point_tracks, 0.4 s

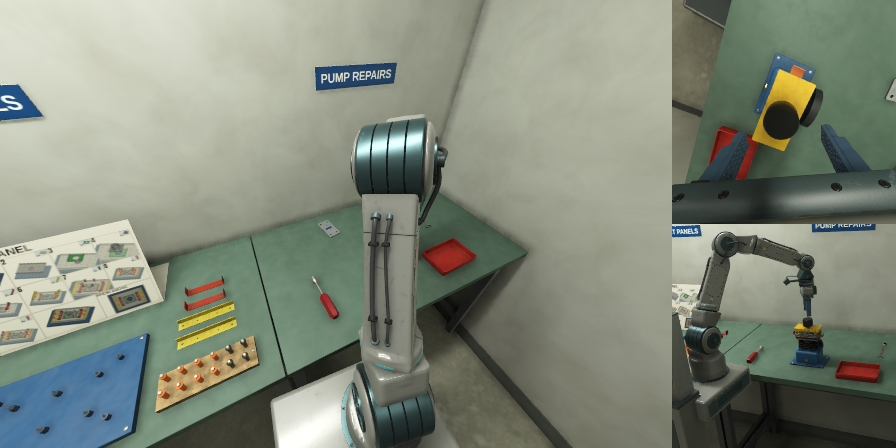R 212 -25 736, 0 76 65, -80 -39 46, 80. Base. Head -20 41. Camera 725, 0 -76 -66
0: (407.1, 183.4, 0.658)
1: (414.2, 221.1, 0.713)
2: (385.8, 209.8, 0.759)
base: (0.000, 0.000, 0.000)
head: (-0.354, 0.715)

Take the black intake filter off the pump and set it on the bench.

0: (405.5, 192.1, 0.674)
1: (412.7, 228.3, 0.730)
2: (384.9, 216.9, 0.775)
